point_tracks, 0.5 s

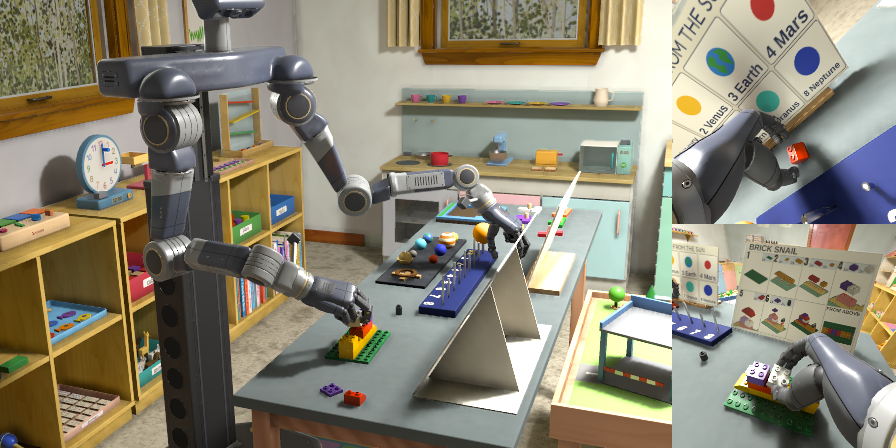R 38 195 1657, 38 66 65, 90 -12 -42, 26, tips 15 26 124, 23 67 125, 6 67 125, -10 43 56, -22 42 51. L 456 84 2099, 8 94 32, -89 -8 45, 46, tips 15 -16 124, 23 -77 126, 6 -77 125, -10 -40 66, -21 -40 59. Base. Camera 1444, -3 -96 -27
0: (331.1, 280.5, 1.579)
1: (343.2, 315.9, 1.667)
2: (363.1, 314.4, 1.647)
3: (0.015, 0.026, 0.124)
4: (0.023, 0.067, 0.125)
5: (0.006, 0.067, 0.125)
6: (-0.010, 0.043, 0.056)
7: (-0.022, 0.042, 0.051)
10: (504.8, 212.0, 2.060)
11: (493.3, 253.3, 2.114)
12: (517.5, 255.7, 2.084)
13: (0.015, -0.016, 0.124)
14: (0.023, -0.077, 0.126)
15: (0.006, -0.077, 0.125)
16: (-0.010, -0.040, 0.066)
17: (-0.021, -0.040, 0.059)
base: (0.000, 0.000, 0.000)

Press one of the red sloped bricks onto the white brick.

0: (333.8, 281.6, 1.587)
1: (349.0, 317.1, 1.670)
2: (362.6, 316.0, 1.657)
3: (0.017, 0.045, 0.118)
4: (0.022, 0.056, 0.122)
5: (0.006, 0.058, 0.122)
7: (-0.021, 0.041, 0.051)
10: (507.1, 221.3, 2.067)
11: (496.4, 262.3, 2.119)
12: (518.5, 265.0, 2.090)
13: (0.015, -0.020, 0.124)
14: (0.023, -0.073, 0.126)
15: (0.006, -0.074, 0.125)
16: (-0.010, -0.041, 0.066)
